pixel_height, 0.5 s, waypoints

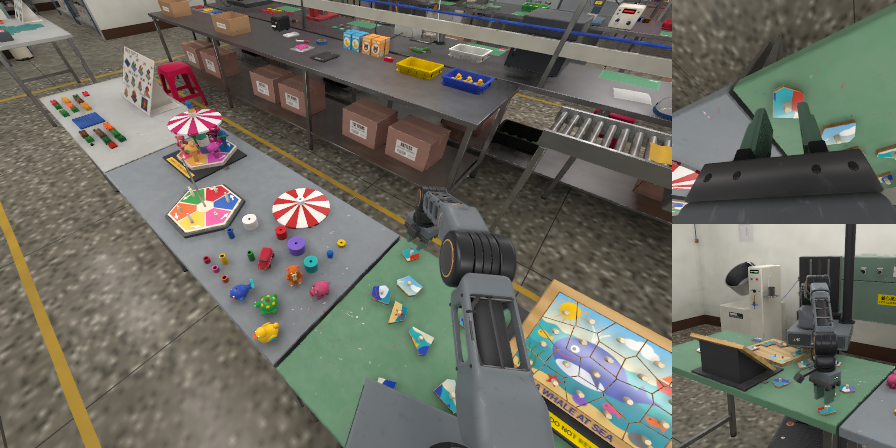R 269 710 577, 0 100 -1, 56 0 -83, 34. Base. Camera 775, 0 74 68, 100 0 0

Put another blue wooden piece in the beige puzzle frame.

R413247033500500500500 B500500500
